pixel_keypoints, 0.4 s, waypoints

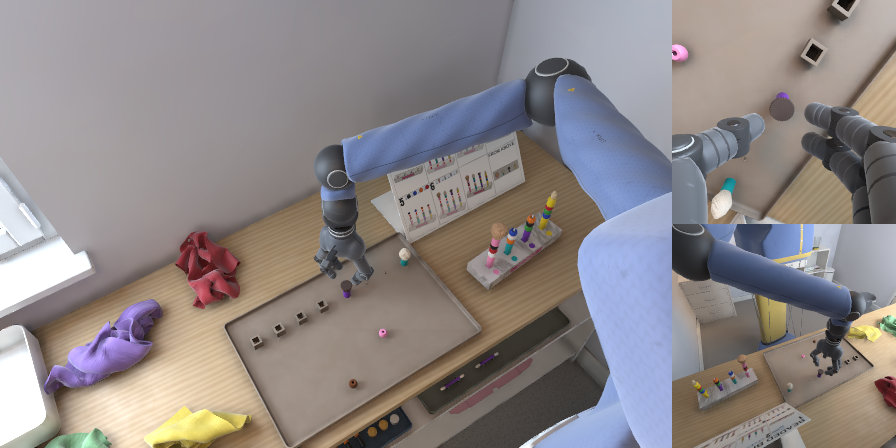R 22 121 1371, 6 61 79, -85 -38 36, 35, tips 0 -30 177, 15 28 178, -15 28 178. Base. Camera 1258, -6 -61 -79

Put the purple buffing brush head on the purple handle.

R507535508520586506499570508t500500500i500500500m500500500 B500500500
